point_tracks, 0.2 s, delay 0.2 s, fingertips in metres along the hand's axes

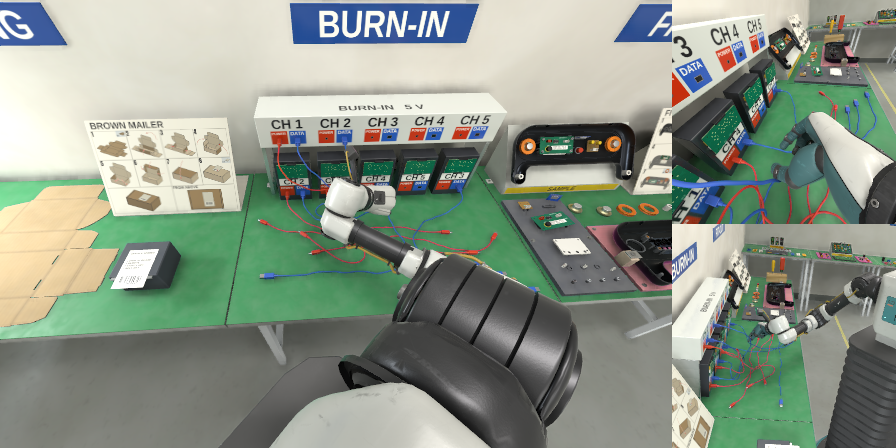R 115 -79 785, -5 0 100, 100 -2 5, 13, tips 15 27 124, 15 66 125, 6 44 74, -10 40 66, -22 40 59. Base. Head -49 49. Camera 688, 2 -65 -76
0: (383.5, 191.4, 0.665)
1: (368.6, 196.2, 0.784)
2: (379.8, 196.0, 0.786)
3 thumb: (0.015, 0.027, 0.124)
4 index: (0.015, 0.066, 0.125)
5 middle: (0.006, 0.044, 0.074)
6 ring: (-0.010, 0.040, 0.066)
7 little: (-0.022, 0.040, 0.059)
base: (0.000, 0.000, 0.000)
head: (-0.851, 0.848)

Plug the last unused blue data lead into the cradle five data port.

0: (372.2, 200.5, 0.626)
1: (349.0, 209.4, 0.736)
2: (359.6, 206.1, 0.745)
5 middle: (0.006, 0.043, 0.074)
7 little: (-0.021, 0.040, 0.059)
